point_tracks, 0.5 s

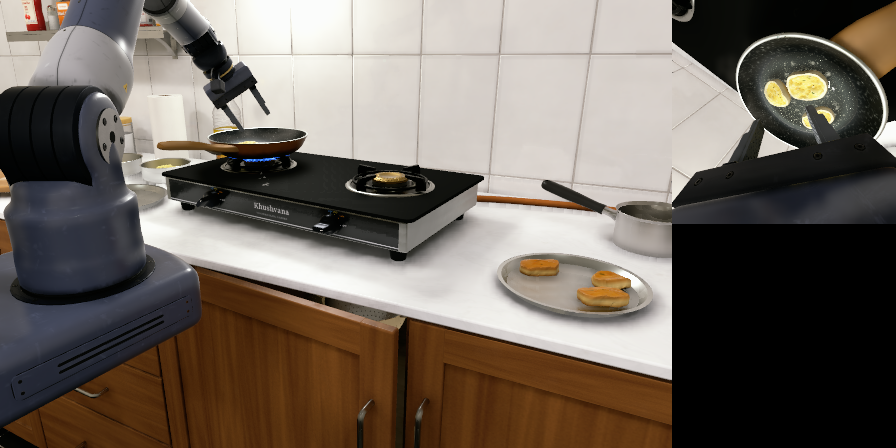R -199 -253 1248, 44 66 62, -82 57 -2, 63. Base. Camera 1242, -1 -95 -33
0: (223.1, 75.3, 1.174)
1: (265.9, 107.3, 1.249)
2: (237.3, 126.8, 1.247)
base: (0.000, 0.000, 0.000)

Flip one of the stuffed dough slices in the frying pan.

0: (218.5, 81.3, 1.190)
1: (256.6, 113.5, 1.277)
2: (244.9, 132.0, 1.219)
